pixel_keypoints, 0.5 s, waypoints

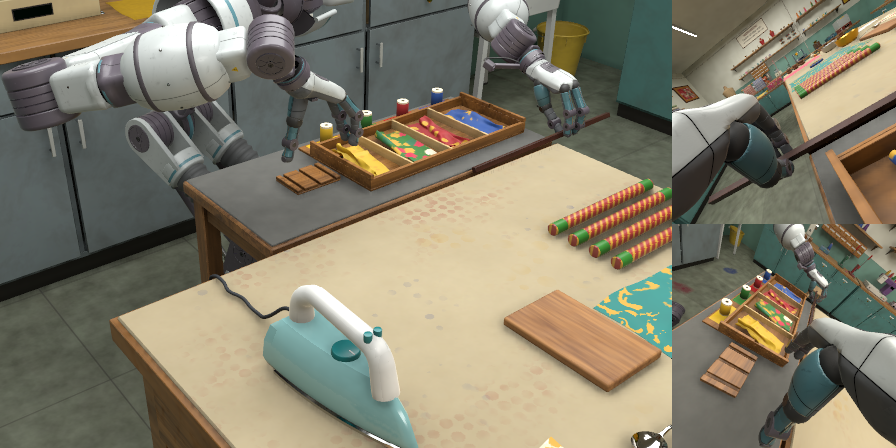R -33 -153 1590, -1 86 52, 79 -31 53, 119, tips 22 -14 152, 30 130 153, 6 130 155. L 530 -221 1925, 26 95 17, -55 0 83, 6, tips 21 -43 152, 30 -69 154, 6 -70 154. Base. Camera 808, 0 -86 -51

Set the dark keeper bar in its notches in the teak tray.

R482291500t500500500i500501500m500499500 L728245470723322484730324488t502480493i499515494m501507497
